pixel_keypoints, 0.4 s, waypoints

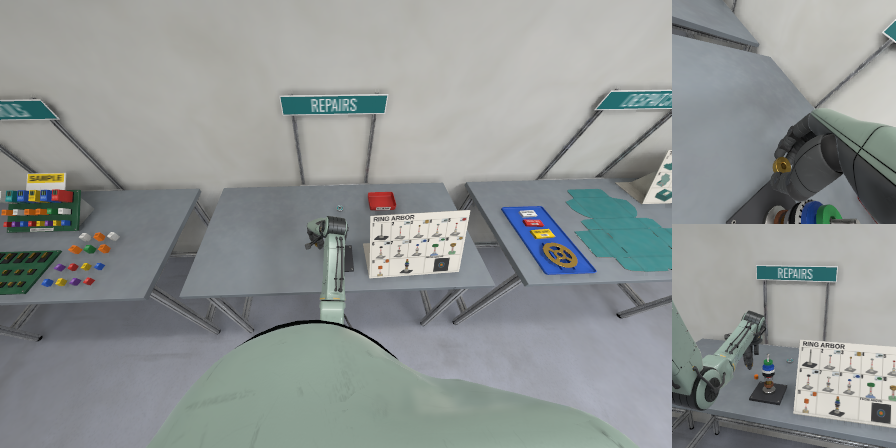R -81 81 977, 0 64 77, -48 -68 56, 20, tips 19 35 148, 31 74 150, 8 76 150, -14 52 67. Base. Head -18 51. Camera 954, 0 -63 -78

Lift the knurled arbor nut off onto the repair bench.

R473519569476545568474538559t501519494i499492497m500490496r500499500 B500500500
